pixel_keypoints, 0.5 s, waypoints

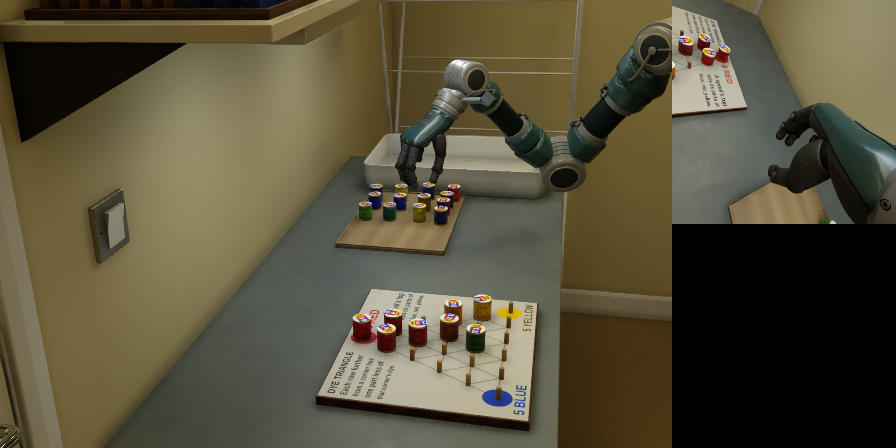R 176 -91 1623, -1 94 34, -88 15 -45, 35, tips 15 22 124, 24 72 125, 6 72 125, -10 40 66, -22 39 59. Base. Camera 708, -4 -93 -37

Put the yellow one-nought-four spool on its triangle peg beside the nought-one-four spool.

R586363621593437616573440624t500500500i500500500m500500500r500500500l501500500 B500500500
